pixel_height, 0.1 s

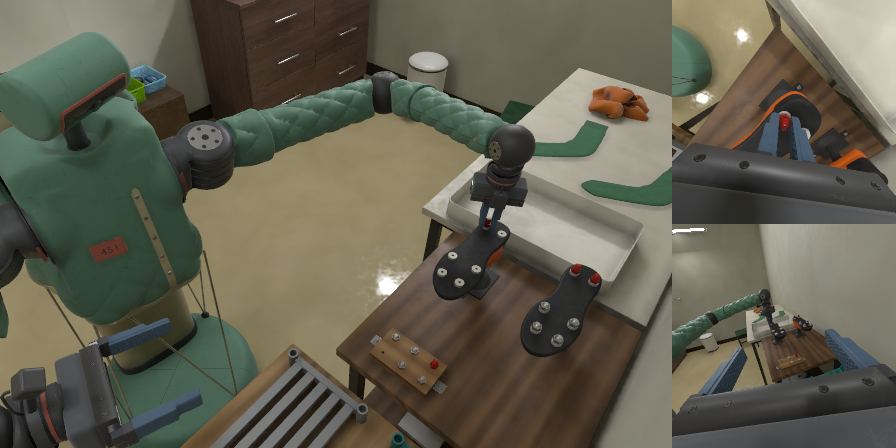R -192 521 295, 85 7 52, 52 -9 -85, 110. L 358 757 790, 0 100 0, 98 0 -19, 15. Camera 928, 0 70 72, 100 -1 0

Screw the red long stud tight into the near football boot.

R174361406500500500500 L487220171500536499492
